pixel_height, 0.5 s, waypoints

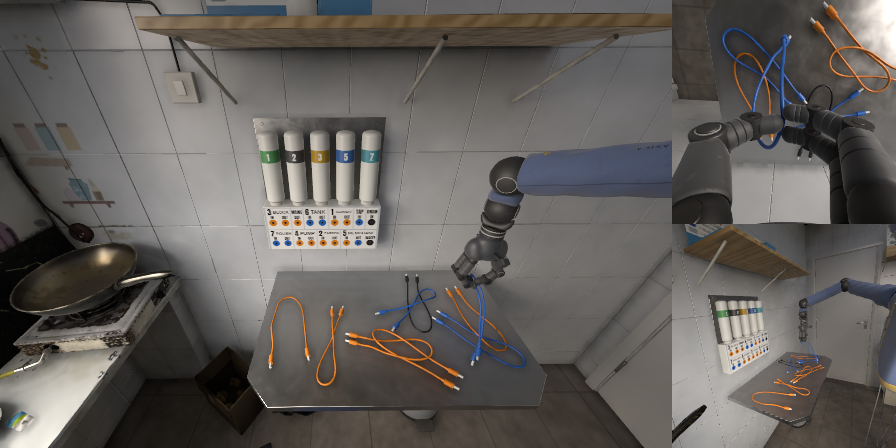R 424 559 568, 0 100 -1, -100 0 0, 0, tips 0 -13 159, 15 8 160, -15 8 161. Base. Head 7 31. Camera 773, 0 51 86, 100 1 0

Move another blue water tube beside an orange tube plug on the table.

R455301058501500500500t500502499i500497498m500497498 B500500500 E500500
